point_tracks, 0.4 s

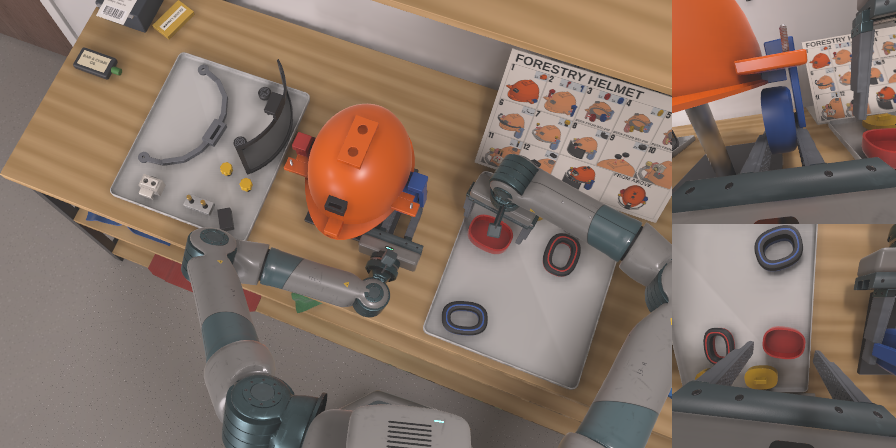R 336 0 1627, 6 32 95, -86 -47 21, 110. L 168 -68 1678, 37 -85 37, 93 34 -16, 36. Base. Camera 1657, -6 -32 -95
0: (501.8, 203.8, 1.513)
1: (521.4, 237.7, 1.613)
2: (465.9, 208.8, 1.641)
10: (392.9, 239.1, 1.633)
11: (423.9, 196.2, 1.674)
12: (399.9, 187.8, 1.683)
base: (0.000, 0.000, 0.000)

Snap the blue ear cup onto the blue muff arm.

0: (501.9, 203.8, 1.513)
1: (521.5, 237.6, 1.613)
2: (466.0, 208.8, 1.641)
10: (397.7, 240.7, 1.630)
11: (427.1, 196.7, 1.668)
12: (407.2, 190.4, 1.680)
